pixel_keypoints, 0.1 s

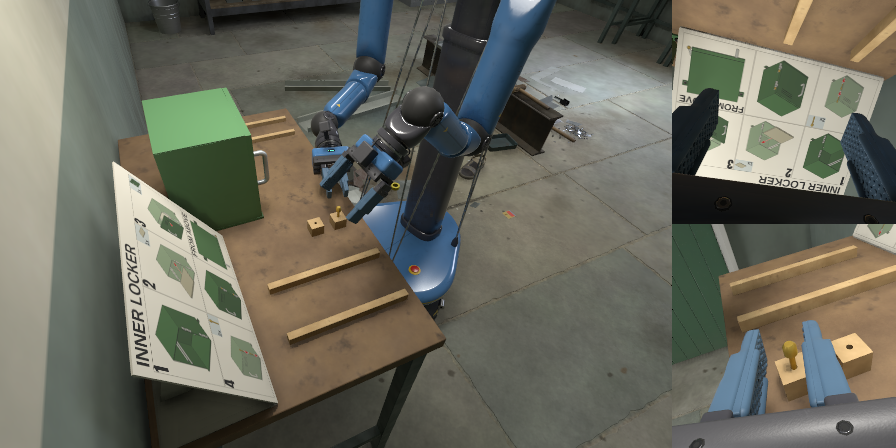R 3 -81 934, 16 84 -52, -99 10 -14, 30. L 9 -48 746, -66 72 24, 49 65 -59, 94. Base. Camera 1477, 4 -70 -72

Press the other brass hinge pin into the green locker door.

R494403498511458497490459497 L546392500519490500490436500 B500500500
